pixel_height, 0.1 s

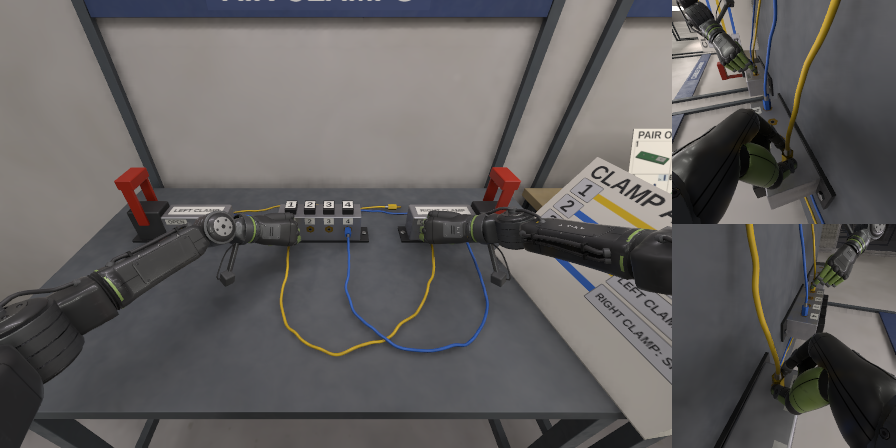R 240 478 590, -2 59 81, -100 1 -3, 2, tips 17 35 124, 16 58 125, 7 45 63, -10 43 56, -22 42 51. L -120 482 587, 8 59 81, -100 -1 10, 1, tips 18 -37 123, 16 -60 125, 7 -45 63, -10 -43 56, -22 -42 50. Base. Head 0 37. Camera 532, 0 61 80, 100 0 0

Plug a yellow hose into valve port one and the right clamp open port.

R428230055500501500498t503535483i507465480m500500500r500500500l500499501 L288231052500499500499t502466483i508536480m500500500r500500500l501500501 B500500500
